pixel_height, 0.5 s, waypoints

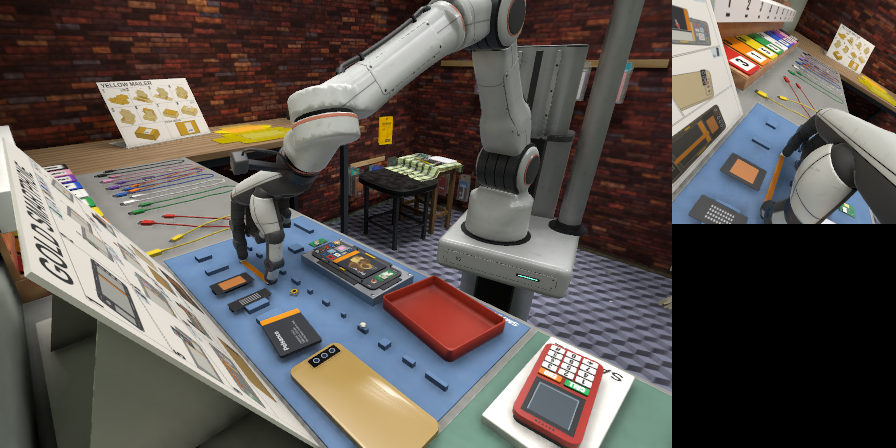R -144 323 563, -10 99 -7, -64 -1 77, 52, tips 22 17 176, 22 117 178, 9 62 106, -14 57 93, -30 56 84. Base. Camera 344, 0 41 91, 100 1 0

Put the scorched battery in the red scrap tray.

R255255032500500500502t500498500i500500500m499500500r500500500l501500500 B500500500
